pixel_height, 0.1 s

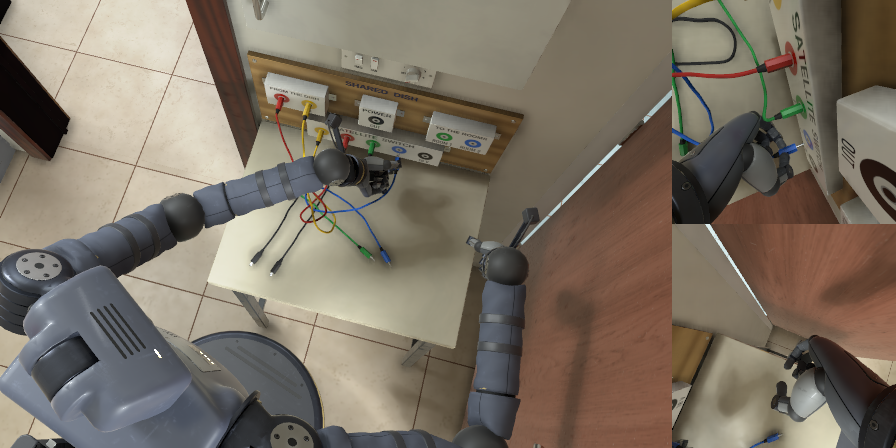R 294 1234 362, -44 72 54, 77 61 -19, 11, tips 18 29 106, 18 65 108, 6 44 74, -10 41 66, -22 40 59. L 142 1276 554, 94 27 20, 29 -95 -11, 0, tips 17 -37 107, 18 -57 109, 7 -46 62, -11 -43 55, -22 -42 51. Base. Camera 1368, 0 95 31, 100 0 0

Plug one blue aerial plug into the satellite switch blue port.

R478244134500500500501t501499500i500500500m500500500r500500500l500500500 L399164090500500500500t502484490i504518488m500500500r500500500l500500500 B500500500
